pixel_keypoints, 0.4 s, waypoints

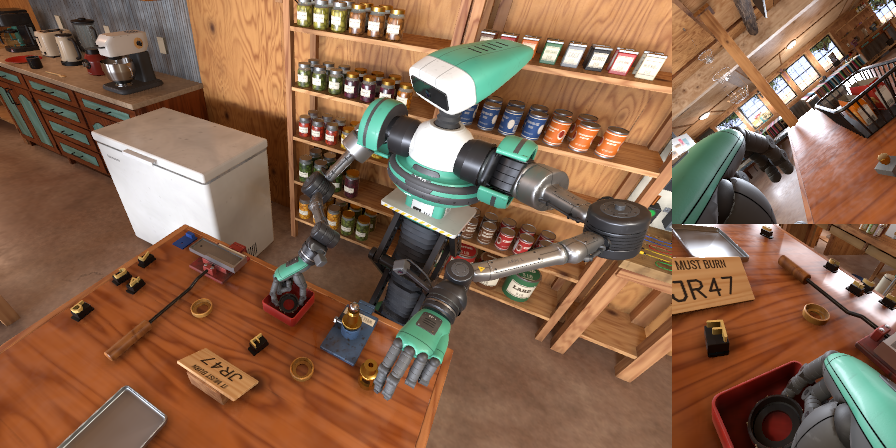R -135 220 941, -2 94 33, -99 1 -10, 35, tips 15 12 124, 15 78 125, 6 45 62, -10 43 56, -22 42 51. L 92 266 561, -39 91 13, 46 7 89, 46, tips 15 -16 124, 24 -77 125, 6 -77 125, -10 -40 66, -22 -39 59. Base. Camera 794, 6 -78 -62

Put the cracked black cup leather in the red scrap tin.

R450561507458616506445617507t500510499i501491499m500500500r500500500l500500500 L583641500559724496548743504t500500500i500500500r500500500 B500500500
